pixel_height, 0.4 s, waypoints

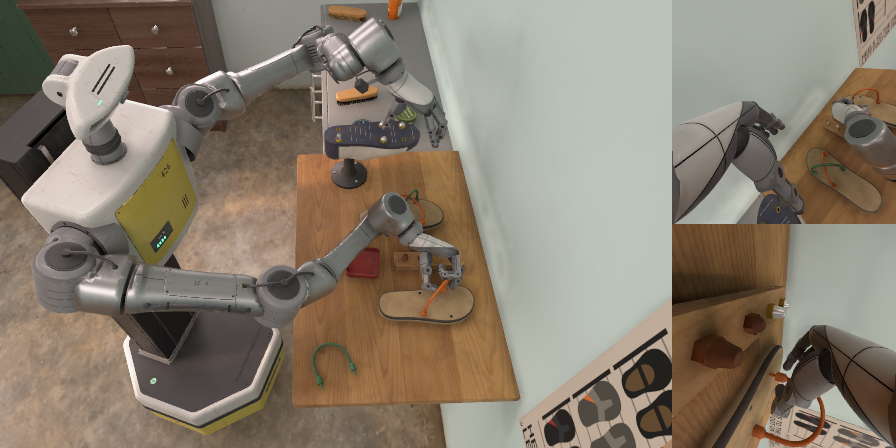R 257 1019 535, 15 54 -83, 98 2 20, 13, tips 16 30 122, 18 72 124, 7 47 80, -11 43 71. L 167 767 804, 0 100 0, -95 0 32, 104, tips 9 10 133, 25 -112 135, 6 -113 135, -11 -113 131. Base. Camera 1063, 0 81 58, 100 0 0

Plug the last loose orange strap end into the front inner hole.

R444289044500500500501t500500500i500500500m499500500r500500500 L409133296500500500500 B500500500
